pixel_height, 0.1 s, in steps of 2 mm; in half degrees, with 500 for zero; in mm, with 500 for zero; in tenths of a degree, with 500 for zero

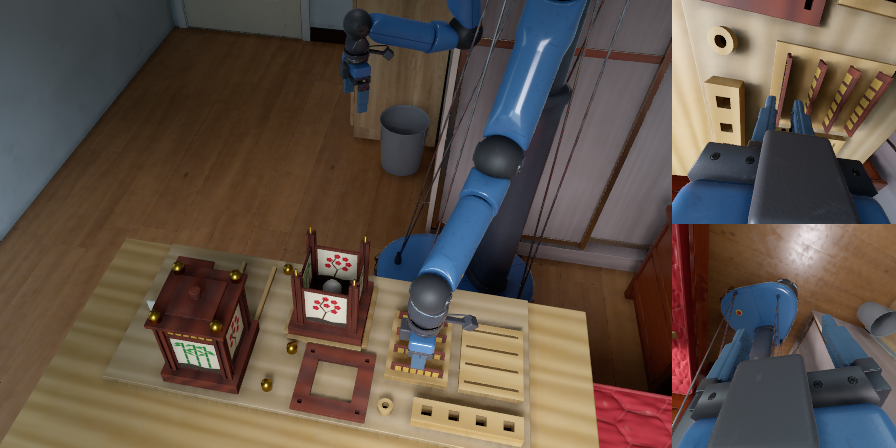R 53 957 1405, 0 100 0, -34 0 94, 94. L 172 1091 651, 0 100 0, 21 0 98, 22. Base. Camera 1940, 0 72 69, 100 0 0

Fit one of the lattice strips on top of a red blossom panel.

R354097491500500500500 L418357425500500500500 B500500491
